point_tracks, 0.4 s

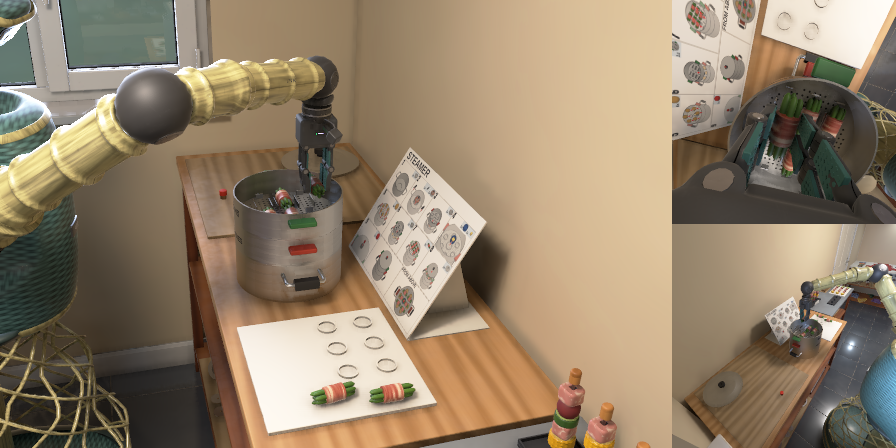R -46 -98 1643, -3 89 46, -96 10 -27, 31. Base. Camera 927, 3 -89 -45
0: (315.3, 126.9, 1.588)
1: (325.3, 177.5, 1.650)
2: (303.0, 179.4, 1.636)
base: (0.000, 0.000, 0.000)

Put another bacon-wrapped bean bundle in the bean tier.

0: (314.9, 149.4, 1.616)
1: (324.5, 198.1, 1.678)
2: (303.4, 200.3, 1.665)
